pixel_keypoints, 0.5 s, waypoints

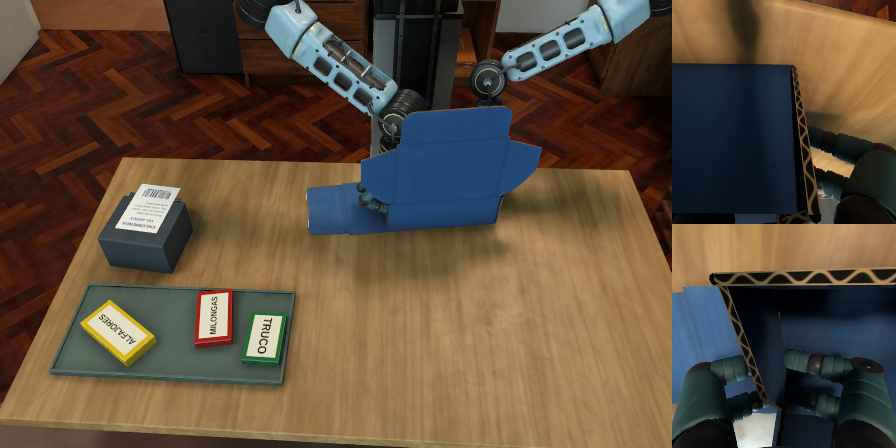R 99 -29 1137, -6 70 72, 99 -2 10, 0, tips 19 -7 107, 19 6 106, -19 6 106, -19 -8 107. L 288 -55 1132, 6 94 34, 100 -7 4, 18, tips 19 17 107, 19 -17 108, -19 -15 108, -19 14 106. Base. Camera 802, -2 -69 -73

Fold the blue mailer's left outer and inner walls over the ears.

R556411507545481506555480506t500503499i500496499m500497500r500505498 L650365500652456500643458500t500487495i500517492m500513492r500487493 B500500501
